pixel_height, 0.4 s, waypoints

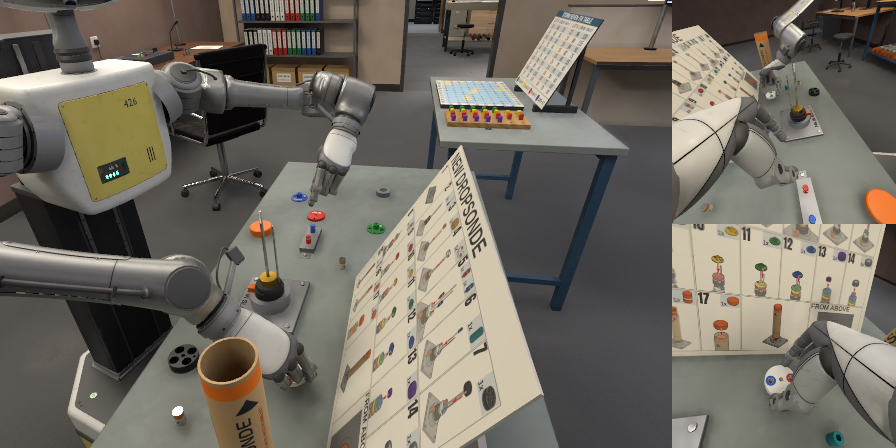R -73 525 431, 22 93 31, 81 0 -58, 30, tips 13 16 134, 16 78 135, 7 47 71, -11 44 63. L -56 404 801, -41 91 0, -1 -1 100, 27, tips 14 -21 134, 16 -81 135, 7 -47 80, -11 -44 71. Base. Camera 566, -1 52 86, 100 1 0

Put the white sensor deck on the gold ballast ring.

R279329100500550500486t501512499i501488498m500501497r500502497 L312192162500500500501t500501500i500500500m499500500r500500500 B500500500
